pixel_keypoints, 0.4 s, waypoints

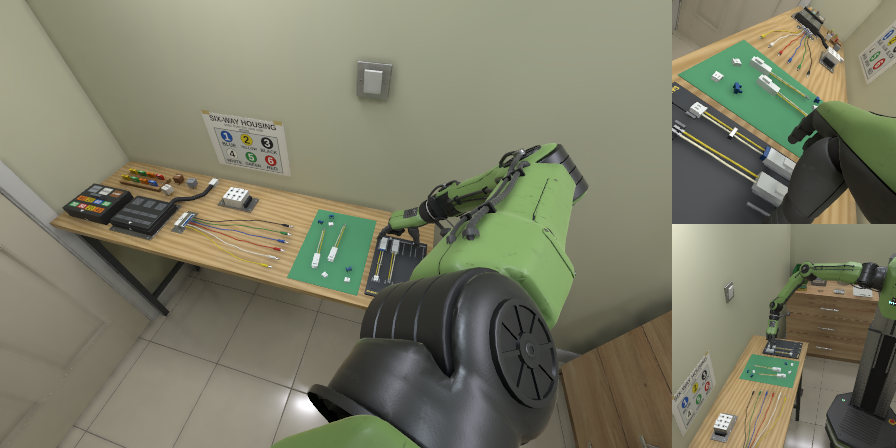R 189 53 863, 0 64 76, -96 -22 19, 71, tips 15 -12 123, 15 105 124, 6 43 74, -10 40 66. Head -55 48. Camera 1534, 0 -67 -74

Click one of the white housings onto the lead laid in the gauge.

R554484474556527483537525466t500523491i500473485m500500500r500499500
